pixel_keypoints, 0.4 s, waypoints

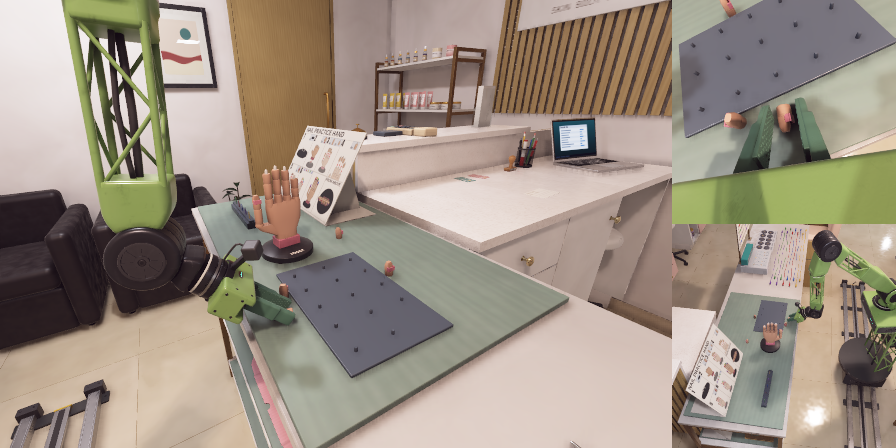R -80 155 530, 75 49 45, 30 35 -89, 29. Base. Camera 362, -3 -93 -37

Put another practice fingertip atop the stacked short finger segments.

R392590502453626478455637527 B500500500
